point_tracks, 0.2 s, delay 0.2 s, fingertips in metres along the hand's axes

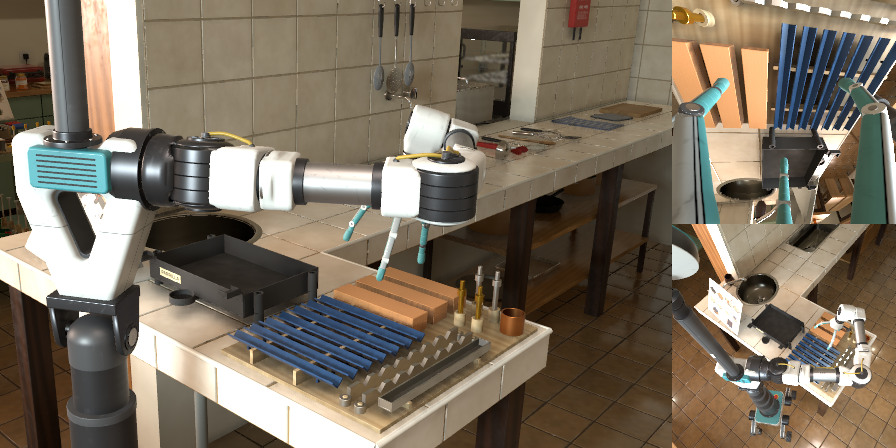R 99 69 1617, -27 89 37, -89 -8 -46, 175, tips 0 -96 200, 83 48 200, -83 48 200. Base. Camera 743, 2 -95 -31
0: (399.1, 204.4, 1.573)
1: (420.6, 258.2, 1.662)
2: (341.3, 252.8, 1.572)
3 thumb: (0.000, -0.096, 0.200)
4 index: (0.083, 0.048, 0.200)
5 middle: (-0.083, 0.048, 0.200)
base: (0.000, 0.000, 0.000)

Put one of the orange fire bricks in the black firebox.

0: (384.2, 211.7, 1.633)
1: (407.3, 257.0, 1.734)
2: (342.2, 270.5, 1.610)
